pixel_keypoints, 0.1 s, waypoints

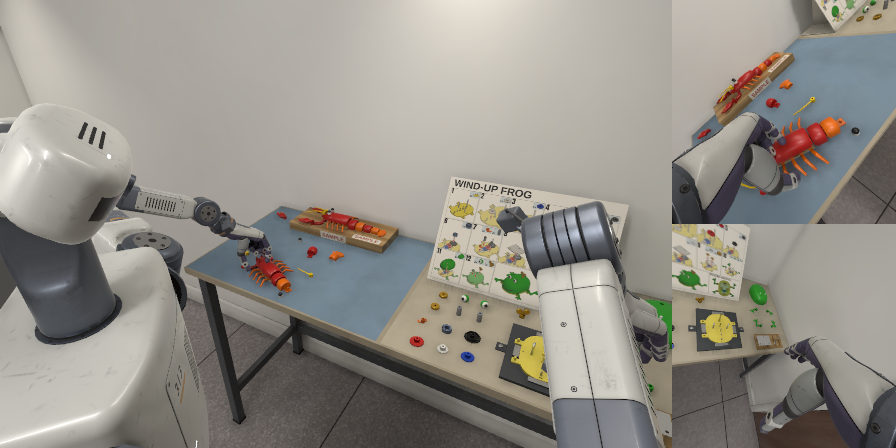R 327 166 502, 3 88 48, 96 -17 24, 96, tips 15 -12 123, 21 106 124, 4 106 125, -13 107 122, -28 104 102. L -230 114 1139, 14 92 37, -79 33 -51, 30, tips 15 -15 125, 15 -77 125, 6 -43 74, -10 -40 66, -21 -39 60. Base. Camera 685, -3 -88 -48

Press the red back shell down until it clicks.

R777576503713705503783673503 L412495497412557494430546498t500502500i500499500m500500500r500500500l500500500 B500500500
